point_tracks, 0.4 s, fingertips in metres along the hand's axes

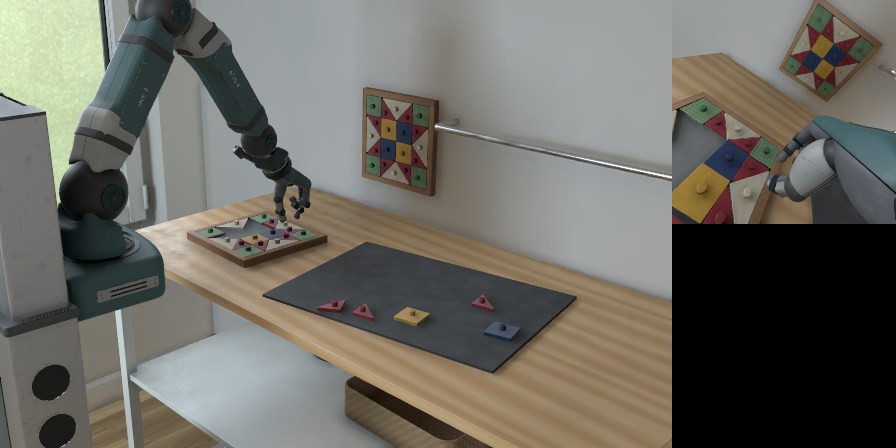R -104 -20 1893, -11 89 44, 79 -19 59, 13, tips 15 28 124, 16 66 125, 6 44 74. Base. Camera 710, 0 -94 -34
0: (294.2, 165.7, 1.840)
1: (283.5, 215.4, 1.883)
2: (295.1, 212.8, 1.903)
3 thumb: (0.015, 0.028, 0.124)
4 index: (0.016, 0.066, 0.125)
5 middle: (0.006, 0.044, 0.074)
base: (0.000, 0.000, 0.000)

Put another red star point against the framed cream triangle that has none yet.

0: (309.2, 178.0, 1.733)
1: (299.9, 231.3, 1.775)
2: (313.3, 228.8, 1.790)
3 thumb: (0.015, 0.027, 0.124)
4 index: (0.015, 0.066, 0.125)
5 middle: (0.006, 0.044, 0.073)
